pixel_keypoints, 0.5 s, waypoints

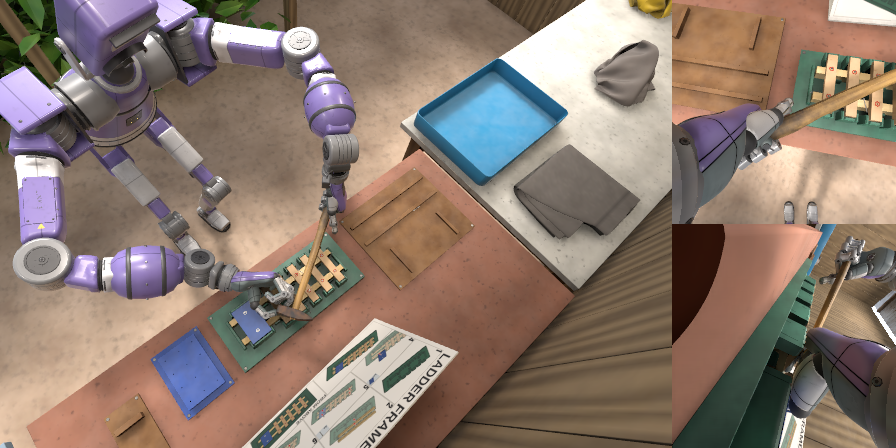R -124 209 906, 57 81 -17, 81 -52 26, 6, tips 17 32 107, 18 62 108, 6 44 73, -10 40 65. L -61 -31 1030, -72 37 58, -68 -51 -53, 0, tips 64 -97 78, 22 -38 62, 5 -41 52, -12 -41 47. Base. Camera 1770, 8 -42 -90

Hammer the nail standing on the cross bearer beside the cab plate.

R415558498437627497448615499t500499500i500501500m500500501r500500500 L509453500474479500479484500t500501501i500499496m500497500r499500500 B501501500
